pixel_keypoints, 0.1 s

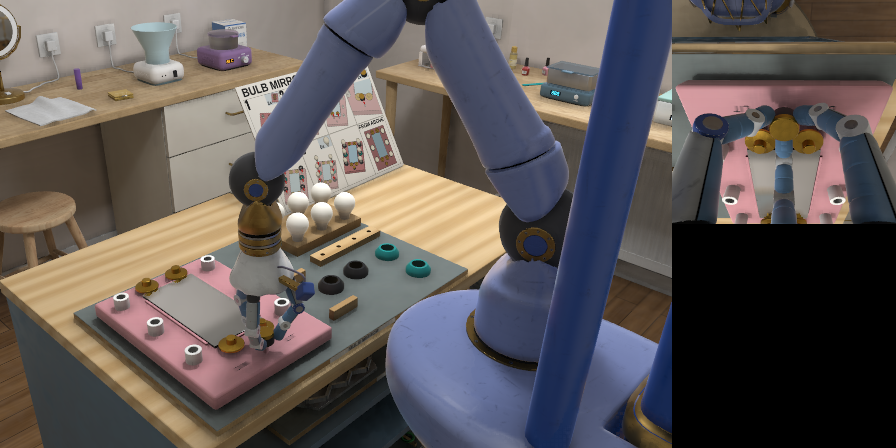R -106 164 1036, 0 89 46, -96 13 -25, 22, tips 0 -19 146, 16 10 146, -18 10 146. Base. Camera 696, 1 -89 -46

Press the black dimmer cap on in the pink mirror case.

R425558499437660497420664501t500513494i482491491m517489490 B500500500
